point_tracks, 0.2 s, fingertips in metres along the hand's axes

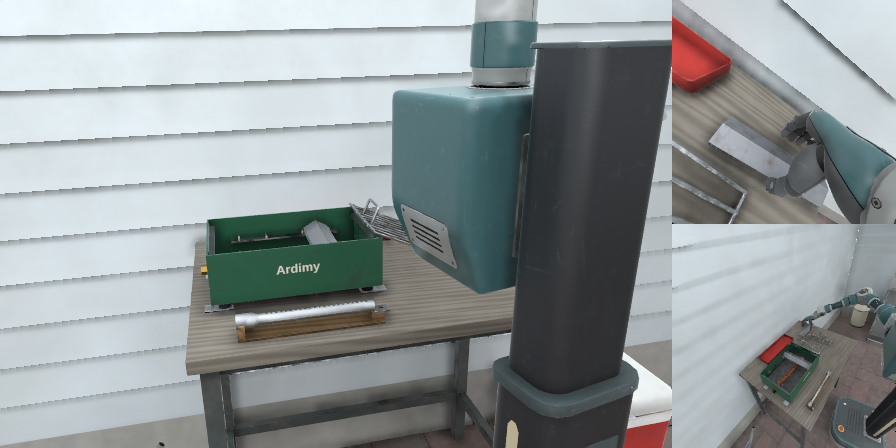R 334 -10 1423, -6 94 33, -26 -34 91, 67, tips 15 6 124, 21 88 126, 4 88 125, -12 89 122, -28 90 109. Base. Camera 1284, -3 -95 -32
0: (467.0, 175.6, 1.383)
1: (468.4, 224.9, 1.384)
2: (452.9, 214.2, 1.463)
3 thumb: (0.015, 0.006, 0.124)
4 index: (0.021, 0.088, 0.126)
5 middle: (0.004, 0.088, 0.125)
6 ring: (-0.012, 0.089, 0.122)
7 little: (-0.028, 0.090, 0.109)
base: (0.000, 0.000, 0.000)

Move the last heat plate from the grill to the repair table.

0: (460.7, 166.6, 1.364)
1: (463.6, 216.6, 1.364)
2: (445.6, 206.4, 1.441)
3 thumb: (0.015, 0.005, 0.124)
